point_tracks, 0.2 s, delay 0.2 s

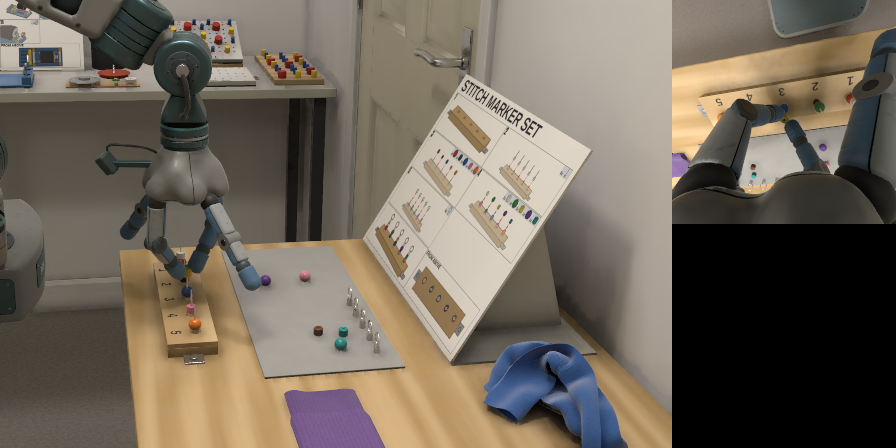R -193 51 1342, -3 94 34, 66 -23 71, 9, tips 0 -13 157, 120 0 142, 0 14 157, -121 0 141. Base. Camera 580, 4 -94 -34
0: (184.1, 173.9, 1.301)
1: (177.0, 265.5, 1.331)
2: (194.0, 259.7, 1.352)
3: (0.000, -0.013, 0.157)
4: (0.120, 0.000, 0.142)
5: (0.000, 0.014, 0.157)
6: (-0.121, 0.000, 0.141)
base: (0.000, 0.000, 0.000)

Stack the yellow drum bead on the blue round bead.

0: (184.3, 184.5, 1.305)
1: (178.3, 275.2, 1.337)
2: (193.2, 270.0, 1.355)
3: (0.000, -0.012, 0.157)
4: (0.121, 0.000, 0.142)
5: (0.000, 0.012, 0.157)
